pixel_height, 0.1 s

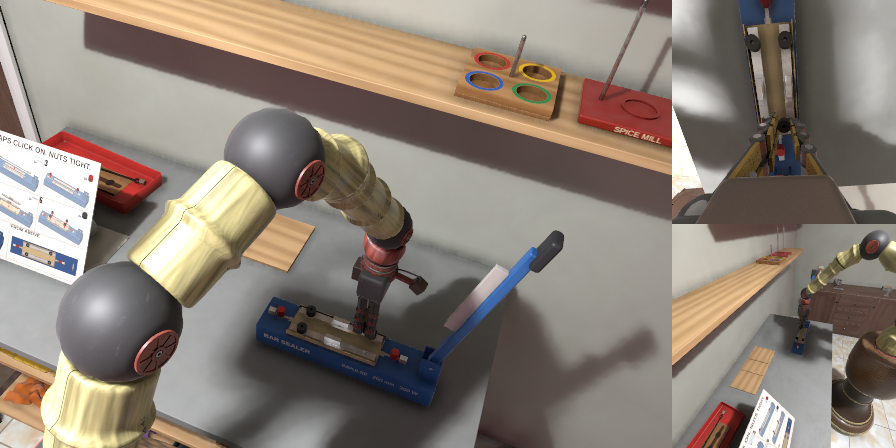R 153 954 738, -1 100 1, 40 0 92, 19. Base. Camera 1081, 6 68 73, 100 -9 0

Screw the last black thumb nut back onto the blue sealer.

R366332126500446499490 B500500500
